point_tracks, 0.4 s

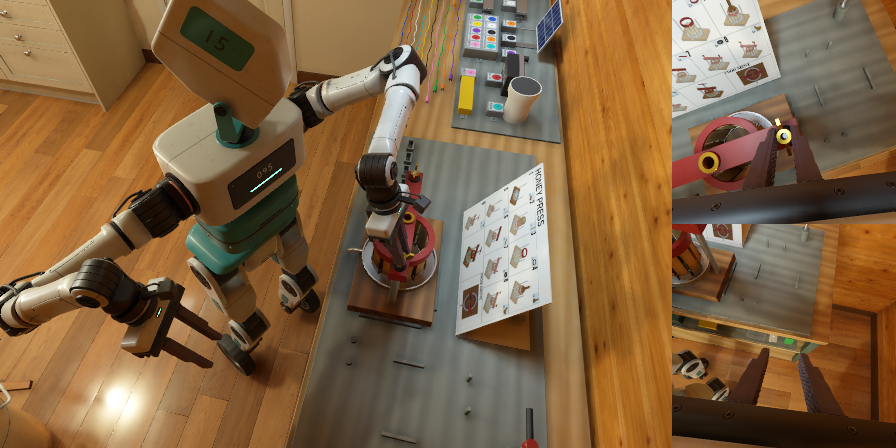R -243 240 882, 49 57 65, -16 80 -58, 44. L 148 70 1043, 28 66 70, -42 74 -53, 20. Base. Camera 1178, 0 -59 -81
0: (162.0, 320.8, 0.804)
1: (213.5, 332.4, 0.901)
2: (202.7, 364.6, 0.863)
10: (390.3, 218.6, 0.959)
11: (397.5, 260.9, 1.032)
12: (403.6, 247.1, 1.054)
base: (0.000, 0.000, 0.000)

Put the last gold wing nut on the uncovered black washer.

0: (162.0, 320.9, 0.804)
1: (213.4, 332.4, 0.901)
2: (202.7, 364.6, 0.863)
10: (389.6, 220.9, 0.963)
11: (398.4, 259.3, 1.041)
12: (401.4, 252.5, 1.052)
